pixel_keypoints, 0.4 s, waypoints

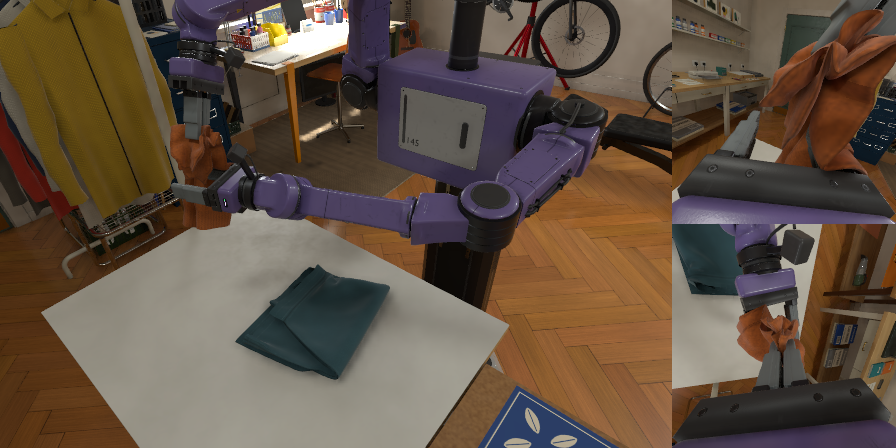R -256 -168 768, -10 97 23, -34 18 -92, 8. L -280 -84 810, -94 -17 31, 35 -58 74, 66. Base. Camera 1567, -5 -80 -60

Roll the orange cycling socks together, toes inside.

R361273502366374508359376516 L409448500369418500342452500 B500500500
